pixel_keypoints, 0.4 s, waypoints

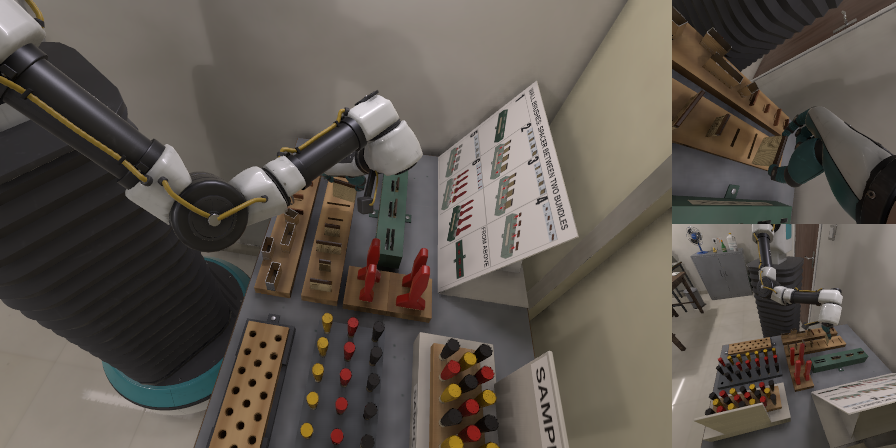R 18 -92 818, 11 26 96, -93 -31 19, 32, tips 15 14 124, 15 78 125, 6 44 63, -10 41 57, -22 41 52. Base. Camera 704, 3 -58 -81

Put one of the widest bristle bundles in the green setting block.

R510408472527454468514441473t501522496i502479496m500500499r499501499l500501499 B500500500
